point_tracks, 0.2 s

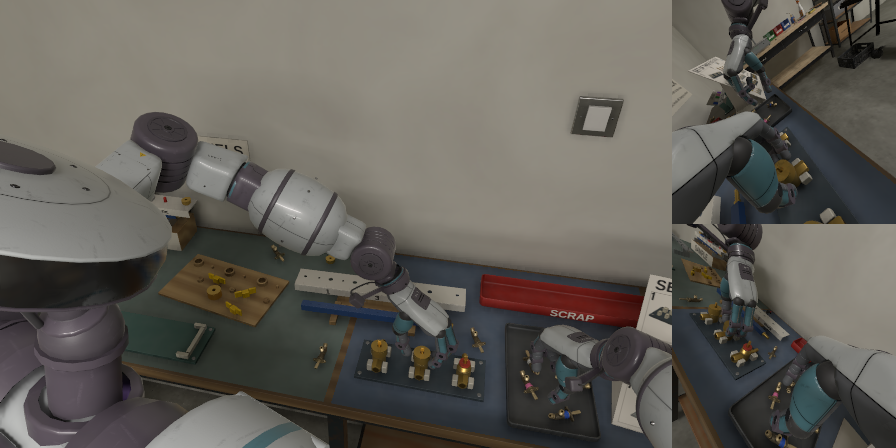R 398 294 1028, -5 75 66, -19 -66 73, 28, tips 21 24 153, 22 91 155, 9 54 93. L 178 270 1138, 2 80 60, -92 -21 32, 39, tips 21 -28 153, 33 -87 155, 9 -88 155. Base. Camera 954, -3 -81 -59
0: (566.3, 340.0, 0.948)
1: (551.1, 389.6, 1.010)
2: (539.2, 367.6, 1.045)
3: (0.021, 0.024, 0.153)
4: (0.022, 0.091, 0.155)
5: (0.009, 0.054, 0.093)
10: (424.0, 311.8, 1.066)
11: (406.3, 348.0, 1.147)
12: (433.5, 356.0, 1.128)
13: (0.021, -0.028, 0.153)
14: (0.033, -0.087, 0.155)
15: (0.009, -0.088, 0.155)
base: (0.000, 0.000, 0.000)

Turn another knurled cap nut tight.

0: (566.3, 340.1, 0.948)
1: (551.0, 389.6, 1.010)
2: (539.2, 367.8, 1.045)
3: (0.021, 0.025, 0.153)
5: (0.009, 0.055, 0.093)
10: (424.0, 311.8, 1.064)
11: (405.5, 350.1, 1.141)
12: (433.9, 354.2, 1.131)
13: (0.022, -0.028, 0.153)
